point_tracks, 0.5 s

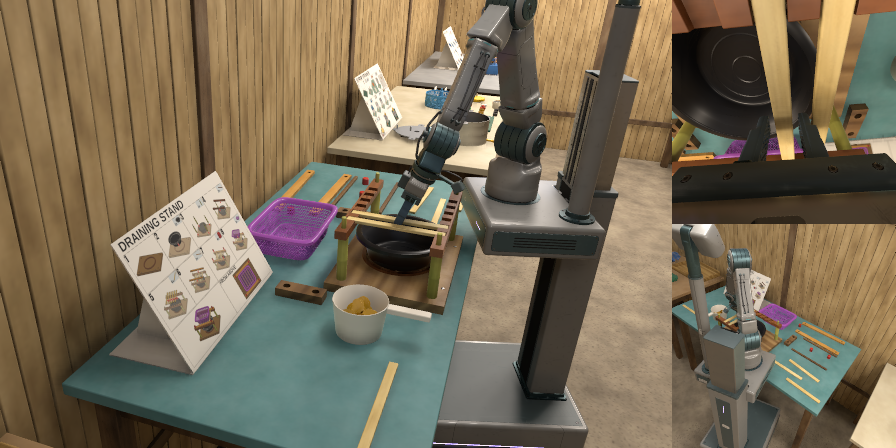R 164 -17 1445, -37 79 49, -31 40 -86, 32. Base. Camera 771, 4 -90 -43
0: (421.0, 176.7, 1.386)
1: (402.2, 212.3, 1.468)
2: (397.9, 220.3, 1.423)
base: (0.000, 0.000, 0.000)

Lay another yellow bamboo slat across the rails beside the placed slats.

0: (420.4, 171.4, 1.328)
1: (400.7, 209.2, 1.410)
2: (400.2, 219.7, 1.359)
